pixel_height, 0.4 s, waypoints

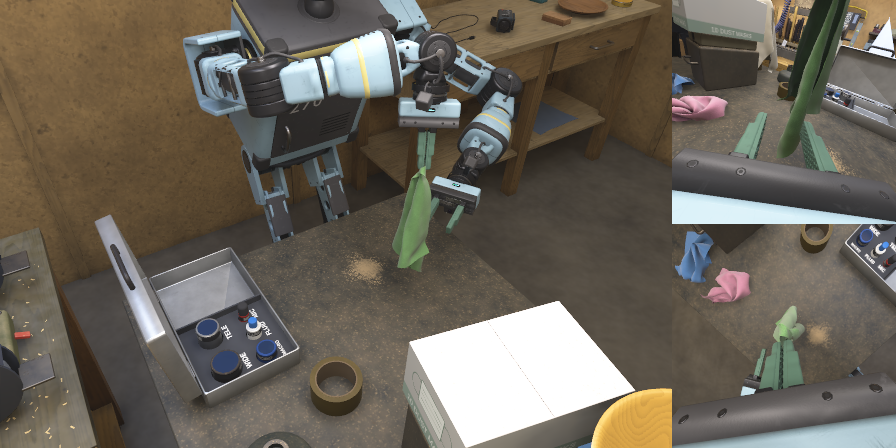R 171 594 886, -2 95 -30, -100 -1 6, 2. L 227 786 929, -48 16 -86, -87 1 49, 44. Base. Camera 930, 0 65 76, 100 0 0

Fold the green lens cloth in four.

R423161336500500500501 L443228144499526501500 B500500500
